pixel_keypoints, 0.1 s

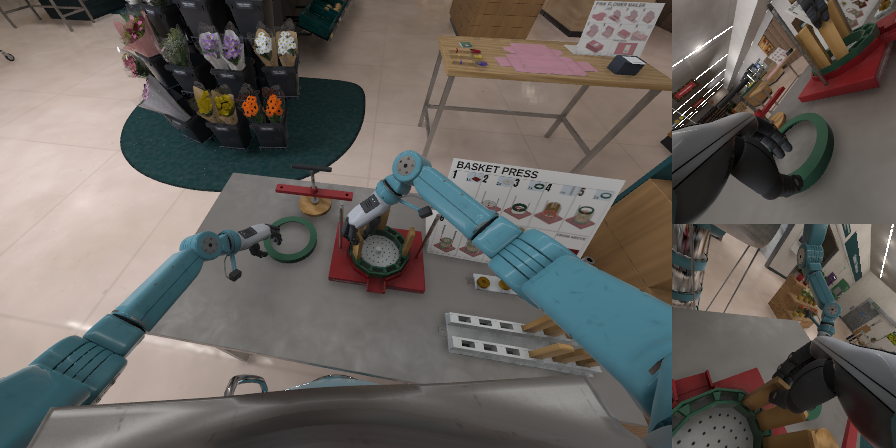R 62 36 652, -5 61 79, -94 24 -25, 11, tips 15 34 125, 24 59 126, 7 60 125. L -200 71 752, 15 45 88, -62 74 -27, 36, tips 15 -22 124, 24 -72 125, 7 -72 125. Base. Head -3 53. Camera 696, 0 -60 -80

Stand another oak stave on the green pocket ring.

R529473497528516499515521496t500499500i500503500m500503500 L417508500427545498441521501t500500500m500500500 B500500500
